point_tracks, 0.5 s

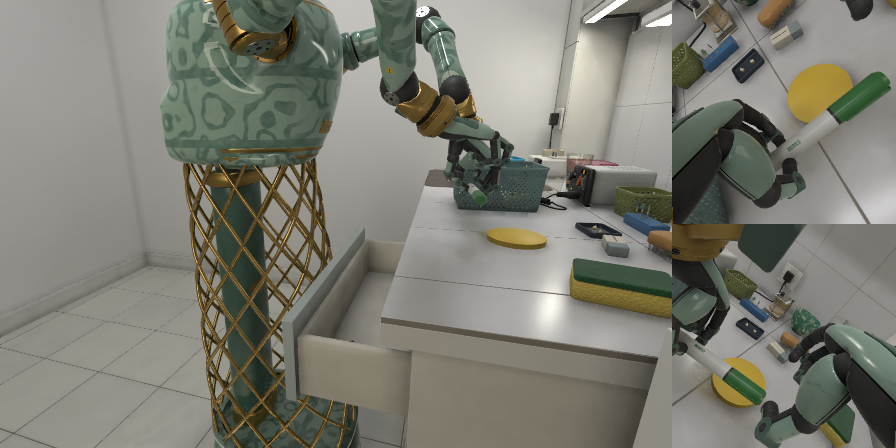R 237 -80 576, 29 84 45, 95 -21 -23, 32, tips 13 9 91, 13 70 91, 5 36 62. L 265 -57 685, -30 93 20, -94 -32 8, 4, tips 14 -26 90, 16 -49 91, 6 -38 53. Camera 957, -1 -96 -28
0: (469.7, 102.4, 0.522)
1: (462.1, 178.6, 0.582)
2: (494.9, 171.1, 0.570)
3: (0.013, 0.009, 0.091)
4: (0.013, 0.070, 0.091)
5: (0.005, 0.036, 0.062)
10: (493.7, 134.0, 0.660)
11: (463.9, 192.2, 0.686)
12: (475.9, 196.1, 0.684)
13: (0.014, -0.026, 0.090)
14: (0.016, -0.049, 0.091)
15: (0.006, -0.038, 0.053)

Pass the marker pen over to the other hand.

0: (469.8, 128.0, 0.543)
1: (464.9, 198.6, 0.602)
2: (493.5, 192.7, 0.589)
3: (0.013, 0.011, 0.090)
4: (0.013, 0.066, 0.091)
5: (0.005, 0.036, 0.061)
10: (493.5, 134.2, 0.661)
11: (464.7, 192.7, 0.686)
12: (474.7, 195.9, 0.684)
13: (0.017, -0.043, 0.081)
14: (0.019, -0.033, 0.082)
